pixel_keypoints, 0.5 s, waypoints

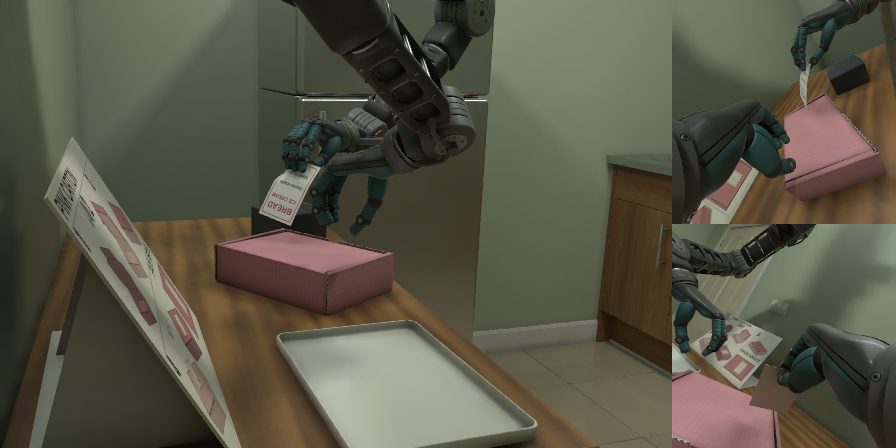R -56 -97 1211, -39 78 -49, -45 -62 -64, 0, tips 13 42 123, 18 51 125, 4 54 124, -12 55 120. L 13 -5 1038, -26 89 37, 80 41 -43, 25, tips 15 -27 124, 21 -67 125, 4 -67 125, -12 -68 121. Base. Camera 365, 2 -97 -23

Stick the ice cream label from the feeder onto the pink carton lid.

R490348441467432437461421435t504520491i502484492m500495497r500500500 L530382500519502501497486499t500500500i500500500m500500500r500500500 B500500500
